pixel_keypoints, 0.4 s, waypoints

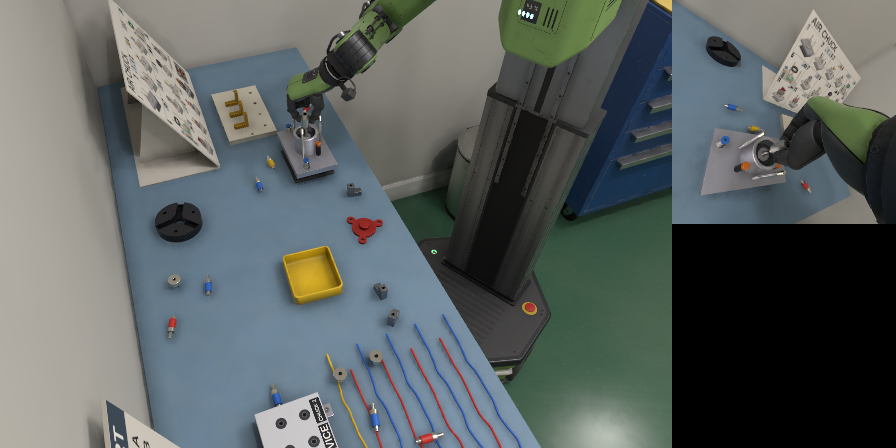R -70 -242 1255, -2 51 86, -99 -13 5, 5, tips 16 33 124, 16 61 125, 7 45 63, -10 43 56. Base. Camera 927, 1 -66 -76

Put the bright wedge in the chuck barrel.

R466289505472346504464345504t500510497i502490497m500500500r500500500 B500500500
